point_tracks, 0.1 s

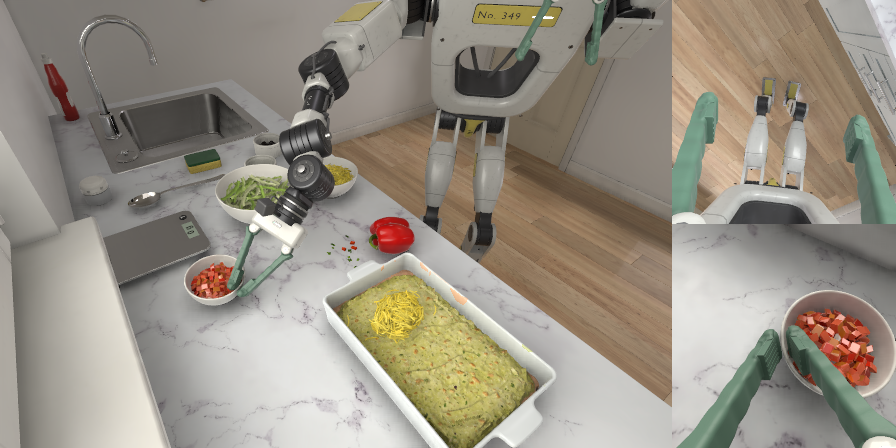R -183 120 740, -55 84 -5, -83 -53 16, 6. L 458 -351 811, -1 77 64, -98 -12 14, 124. Camera 612, 1 -77 -64
0: (273.7, 233.4, 0.746)
1: (244.1, 290.1, 0.737)
2: (233.2, 282.4, 0.742)
10: (577.6, -11.4, 0.735)
11: (518.3, 52.9, 0.821)
12: (591.5, 57.2, 0.801)

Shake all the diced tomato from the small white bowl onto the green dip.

0: (273.6, 231.6, 0.743)
1: (242.5, 287.5, 0.735)
2: (234.2, 281.6, 0.738)
10: (577.8, -11.6, 0.735)
11: (518.5, 52.7, 0.822)
12: (591.7, 57.0, 0.801)
